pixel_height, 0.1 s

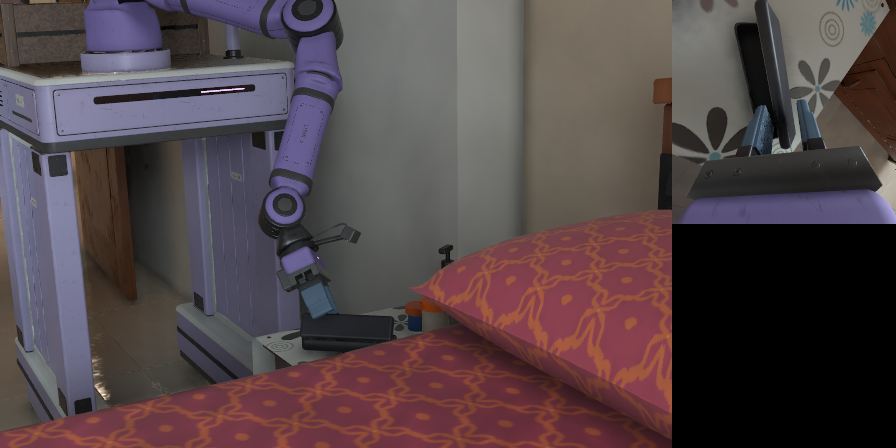R -39 515 1514, 37 80 -48, -20 -43 -88, 32. Camera 584, -1 23 97, 100 3 0

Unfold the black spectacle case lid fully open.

R323311064484502506500
